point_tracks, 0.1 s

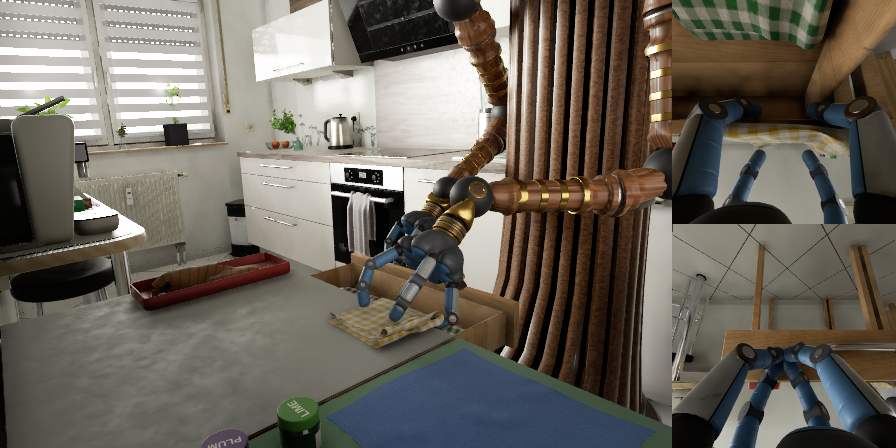R 162 116 1250, -58 76 -30, 3 -35 -94, 4, tips 0 -12 178, 13 0 178, 0 11 178, -13 0 178. L 99 163 803, -58 76 -30, 82 55 -18, 92, tips 0 57 178, 55 0 178, 0 -55 178, -55 0 178. Base. Camera 1100, -5 -97 -22
0: (417.4, 231.9, 1.286)
1: (393.8, 266.7, 1.262)
2: (395.1, 264.4, 1.239)
3: (0.000, -0.012, 0.178)
4: (0.013, 0.000, 0.178)
5: (0.000, 0.011, 0.178)
6: (-0.013, 0.000, 0.178)
10: (427.1, 261.9, 0.839)
11: (418.7, 334.5, 0.793)
12: (365.3, 297.2, 0.813)
13: (0.000, 0.057, 0.178)
14: (0.055, 0.000, 0.178)
15: (0.000, -0.055, 0.178)
16: (-0.055, 0.000, 0.178)
base: (0.000, 0.000, 0.000)

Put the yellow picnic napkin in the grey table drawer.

0: (417.4, 232.0, 1.286)
1: (393.9, 266.6, 1.260)
2: (395.0, 264.7, 1.241)
3: (0.000, -0.011, 0.177)
4: (0.010, 0.000, 0.177)
5: (0.000, 0.009, 0.176)
6: (-0.010, 0.000, 0.177)
10: (429.0, 260.7, 0.841)
11: (419.5, 332.2, 0.796)
12: (368.8, 296.9, 0.815)
13: (0.000, 0.053, 0.178)
14: (0.050, 0.000, 0.178)
15: (0.000, -0.050, 0.178)
16: (-0.050, 0.000, 0.178)
